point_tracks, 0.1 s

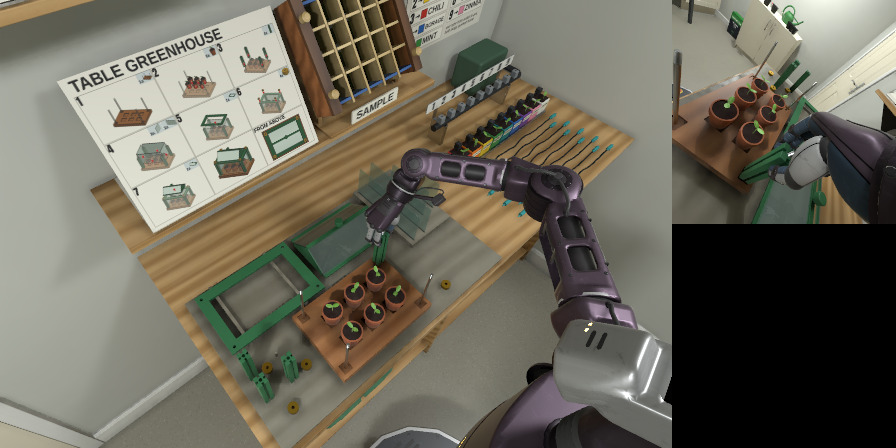R 108 34 959, -1 61 79, -76 51 -40, 17, tips 13 24 104, 20 53 105, 5 53 105, -9 36 47, -18 35 43. Base. Camera 926, 2 -60 -80
0: (386.3, 204.9, 0.863)
1: (386.1, 233.4, 0.966)
2: (375.0, 241.5, 0.951)
3: (0.013, 0.024, 0.104)
4: (0.020, 0.053, 0.105)
5: (0.005, 0.053, 0.105)
6: (-0.009, 0.036, 0.047)
7: (-0.018, 0.035, 0.043)
base: (0.000, 0.000, 0.000)

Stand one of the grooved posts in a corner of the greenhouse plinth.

0: (386.2, 205.4, 0.864)
1: (383.8, 235.4, 0.963)
2: (377.2, 240.3, 0.955)
3: (0.014, 0.038, 0.100)
4: (0.019, 0.046, 0.103)
5: (0.005, 0.046, 0.102)
6: (-0.009, 0.035, 0.047)
